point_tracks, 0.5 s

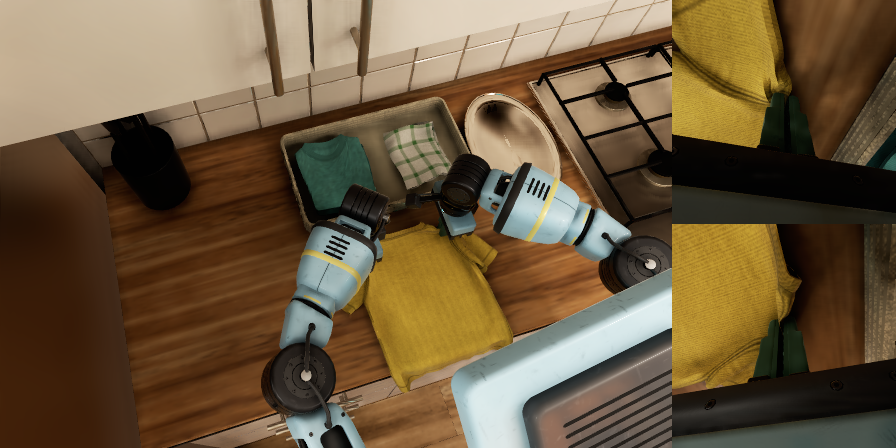R 230 11 1115, 0 43 90, -25 -87 41, 2. L 48 63 1090, 0 43 90, -32 -85 41, 2. Base. Camera 1944, 1 -42 -91
0: (454.6, 201.9, 1.006)
1: (444.6, 232.6, 1.110)
2: (441.0, 223.4, 1.119)
10: (360.8, 228.9, 0.981)
11: (356.3, 248.4, 1.094)
12: (360.0, 257.8, 1.085)
base: (0.000, 0.000, 0.000)

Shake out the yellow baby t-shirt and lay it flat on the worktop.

0: (454.3, 201.0, 1.008)
1: (444.2, 231.0, 1.113)
2: (440.8, 222.9, 1.121)
10: (359.7, 228.7, 0.983)
11: (355.6, 248.4, 1.096)
12: (358.6, 256.9, 1.088)
